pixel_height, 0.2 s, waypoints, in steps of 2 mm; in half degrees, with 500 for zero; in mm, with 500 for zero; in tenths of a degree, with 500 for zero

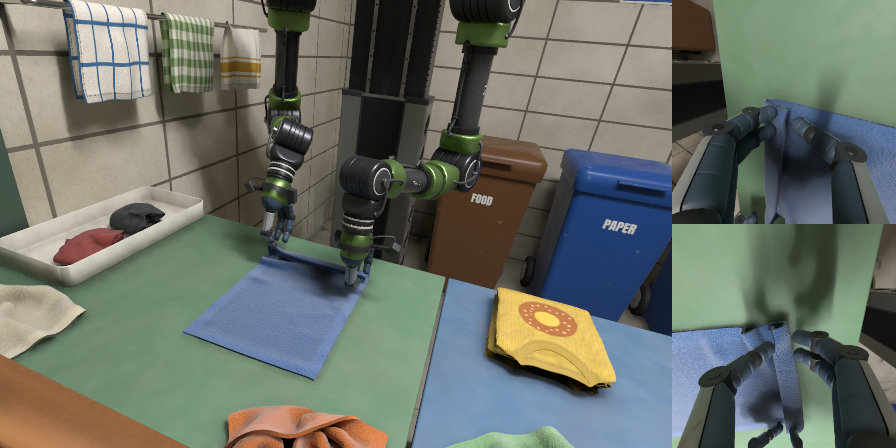R -104 422 791, 1 100 2, 36 -3 93, 19, tips 0 -19 145, 12 18 147, -12 18 147. L 87 444 698, 17 88 44, -32 47 -82, 15, tips 0 17 145, 12 -16 147, -12 -15 147. Base. Camera 1273, 4 43 90, 100 -8 0

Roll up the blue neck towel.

R274241423511500495501t500500500i500500500m500500500 L358273415500500500501t500500500i500500500m500500500 B500500500
